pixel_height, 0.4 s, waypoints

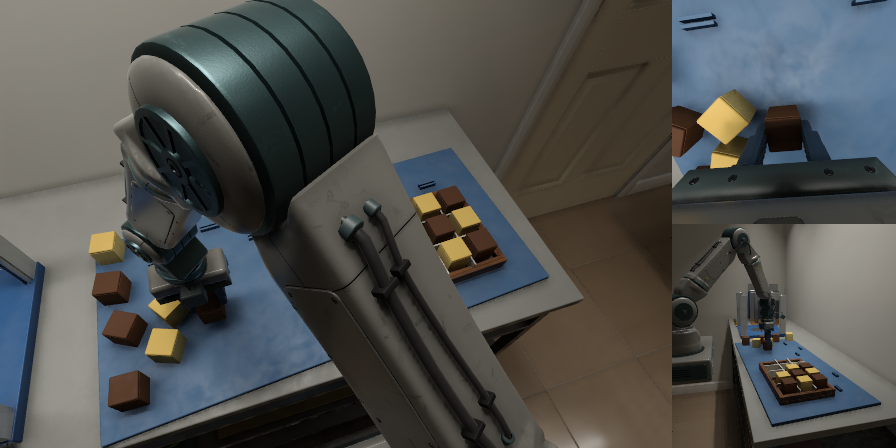R -217 635 277, 1 100 0, 95 -1 32, 41. Base. Camera 696, 1 82 57, 100 -1 0

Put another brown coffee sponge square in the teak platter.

R215279131500500500496 B500500500
